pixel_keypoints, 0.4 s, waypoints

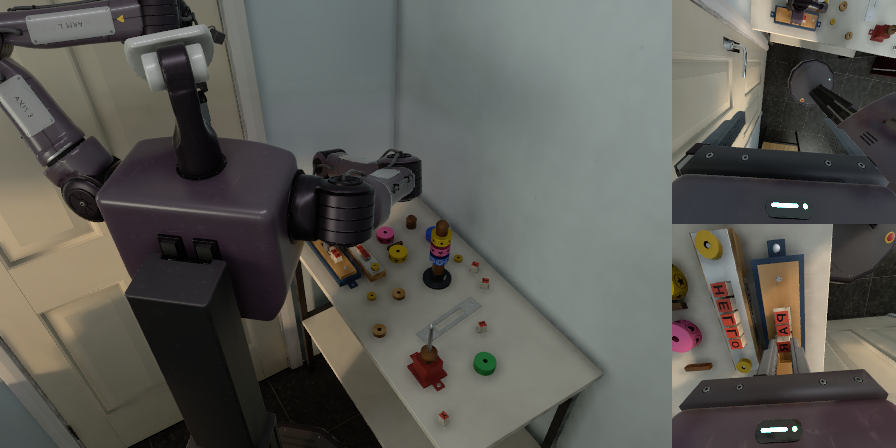R -15 58 1642, 5 72 69, -87 37 -32, 17. L -295 -227 1194, 5 73 69, 56 55 -62, 110. Base. Camera 1227, -5 -72 -69

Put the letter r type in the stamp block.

R491487504497530502491534506 L345258500 B500500500
